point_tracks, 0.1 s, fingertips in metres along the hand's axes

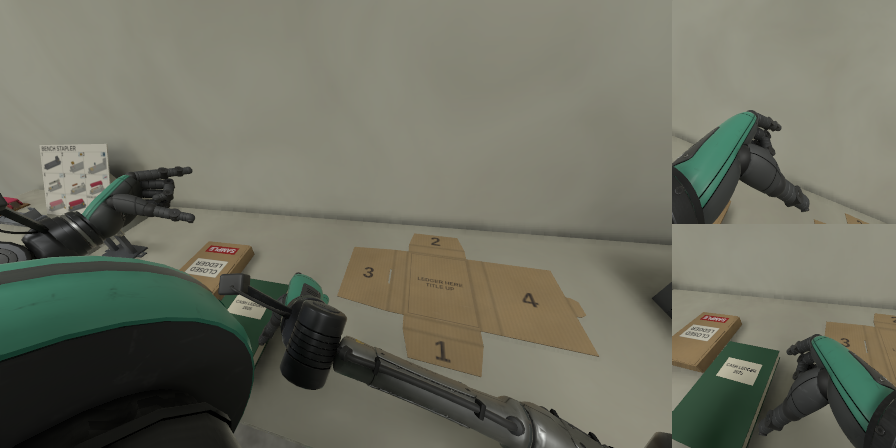R -107 162 430, -52 57 63, 28 -58 76, 72, tips 15 -12 123, 16 105 124, 6 44 74, -10 40 66, -21 39 60. L -278 -58 416, 87 -9 48, 34 81 -48, 72, tips 15 12 123, 16 -105 124, 6 -44 74, -10 -40 66, -21 -39 60. Base. Camera 494, -9 -80 -59
0: (307.0, 281.9, 0.354)
1: (267.0, 330.2, 0.395)
2: (289.6, 288.2, 0.465)
3 thumb: (0.015, -0.012, 0.123)
4 index: (0.016, 0.105, 0.124)
5 middle: (0.006, 0.044, 0.074)
6 ring: (-0.010, 0.040, 0.066)
7 little: (-0.021, 0.039, 0.060)
10: (95.7, 193.1, 0.358)
11: (185.9, 210.9, 0.394)
12: (184.6, 174.0, 0.438)
13 thumb: (0.015, 0.012, 0.123)
14 index: (0.016, -0.105, 0.124)
15 middle: (0.006, -0.044, 0.074)
16 ring: (-0.010, -0.040, 0.066)
17 little: (-0.021, -0.039, 0.060)
base: (0.000, 0.000, 0.000)

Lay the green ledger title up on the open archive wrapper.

0: (306.9, 281.9, 0.354)
1: (266.9, 330.2, 0.395)
2: (289.5, 288.3, 0.465)
4 index: (0.016, 0.106, 0.124)
7 little: (-0.022, 0.039, 0.061)
10: (98.6, 206.6, 0.375)
11: (180.4, 234.1, 0.406)
12: (187.8, 196.5, 0.456)
14 index: (0.016, -0.106, 0.124)
17 little: (-0.022, -0.039, 0.061)
